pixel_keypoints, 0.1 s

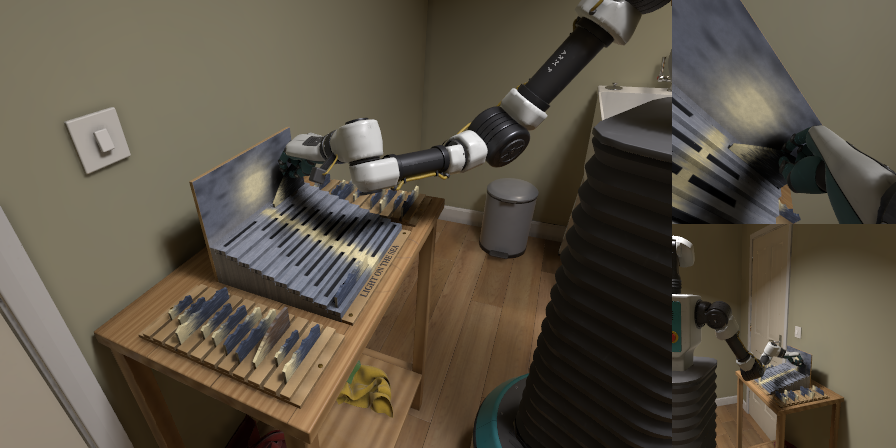R -86 -105 911, -20 50 85, -80 -58 15, 0, tips 19 60 116, 21 74 126, 6 44 74, -10 40 66, -22 39 60. Base. Camera 1354, -6 -85 -52

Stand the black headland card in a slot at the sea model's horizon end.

R469375503465434500458427501t500502499i500498500m499500500r500500499l501500499 B500500500
